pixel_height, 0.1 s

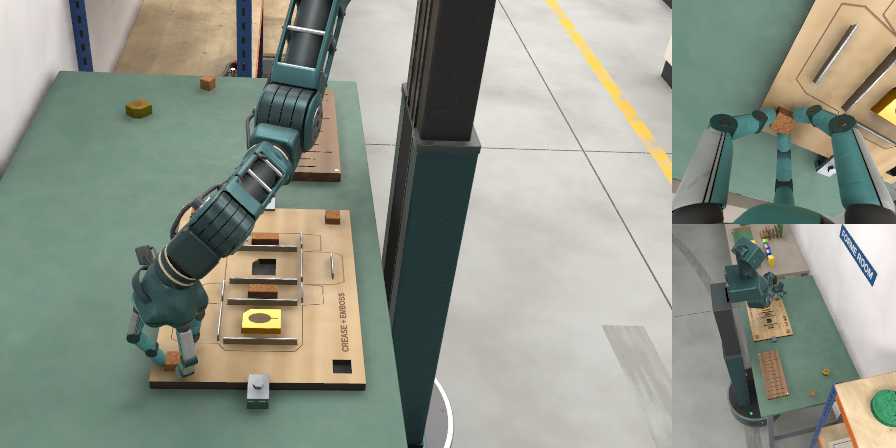R -174 823 792, 1 100 0, 100 -1 3, 25, tips 0 -20 152, 19 11 152, -19 11 152. Base. Camera 853, 4 59 81, 100 -6 0

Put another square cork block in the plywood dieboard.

R175356030500500500501t500499500i501500500m499500500 B500500500
